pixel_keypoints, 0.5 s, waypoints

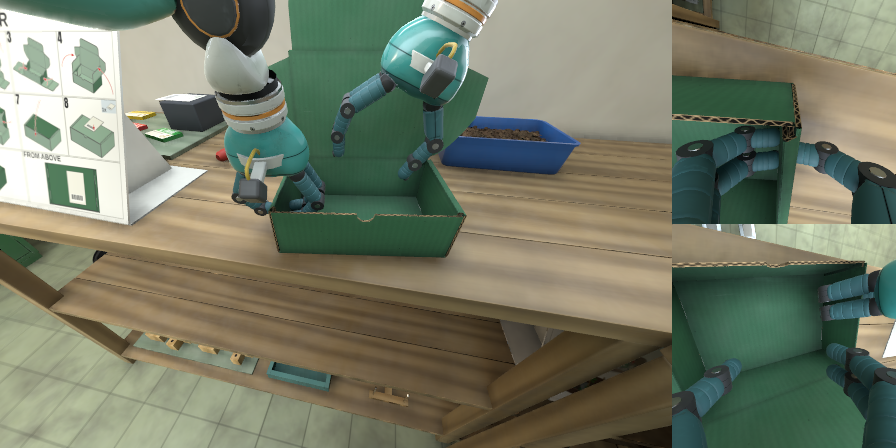R 54 -94 320, -36 65 67, -93 -32 -18, 84, tips 0 -51 145, 12 50 146, -12 50 146. L -73 -14 342, 3 61 79, -100 -1 4, 6, tips 0 13 127, 12 -10 130, -12 -10 131. Base. Head 4 40. Camera 241, 0 -76 -65

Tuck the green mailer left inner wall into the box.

R540298596521442564457388539t500500500i500500500m500499500 L428380502444486502457486502t500487492i500512493m500515491 B500500500 E500499
